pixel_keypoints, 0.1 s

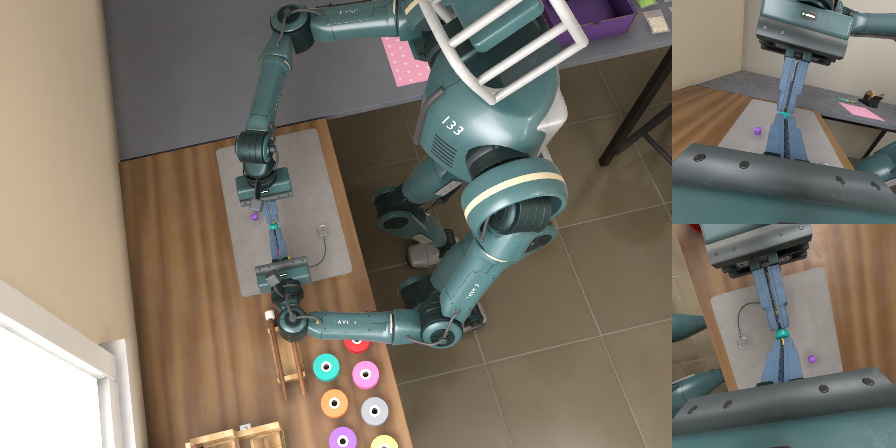R -141 -15 1471, 9 65 76, -98 20 -5, 3. L -132 24 1469, -21 -87 44, 98 -21 6, 3. Base. Camera 1444, -4 -41 -91

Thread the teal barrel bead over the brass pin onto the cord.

R426431500440488500431490500 L449590500450511501428519500
